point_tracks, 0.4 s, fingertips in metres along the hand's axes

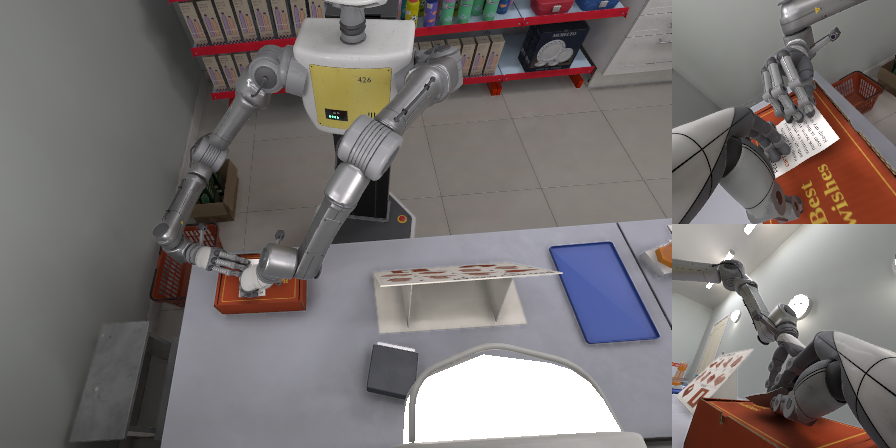R -273 121 1101, 93 31 20, 22 -3 -97, 0, tips 17 43 134, 25 55 135, 7 58 136, -11 60 131. L -202 173 1072, 20 39 90, 97 -19 -14, 53, tips 13 -16 134, 25 -85 135, 7 -84 133, -11 -85 130. Base. Camera 1886, -7 -52 -85
0: (203.1, 251.6, 1.077)
1: (243.5, 263.3, 1.111)
2: (243.3, 263.8, 1.091)
3 thumb: (0.017, 0.043, 0.134)
4 index: (0.025, 0.055, 0.135)
5 middle: (0.007, 0.058, 0.136)
6 ring: (-0.011, 0.060, 0.131)
10: (248.2, 271.2, 0.965)
11: (277.2, 280.3, 1.067)
12: (253.5, 284.6, 1.077)
13 thumb: (0.013, -0.016, 0.134)
14 index: (0.025, -0.085, 0.135)
15 middle: (0.007, -0.084, 0.133)
16 ring: (-0.011, -0.085, 0.130)
base: (0.000, 0.000, 0.000)

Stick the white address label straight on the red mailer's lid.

0: (202.7, 251.8, 1.078)
1: (243.0, 263.4, 1.111)
2: (242.9, 263.9, 1.091)
3 thumb: (0.014, 0.052, 0.131)
4 index: (0.023, 0.049, 0.133)
5 middle: (0.007, 0.055, 0.135)
10: (249.1, 272.2, 0.973)
11: (278.5, 280.9, 1.075)
12: (254.3, 285.4, 1.086)
14 index: (0.025, -0.086, 0.135)
15 middle: (0.006, -0.087, 0.135)
16 ring: (-0.011, -0.087, 0.132)
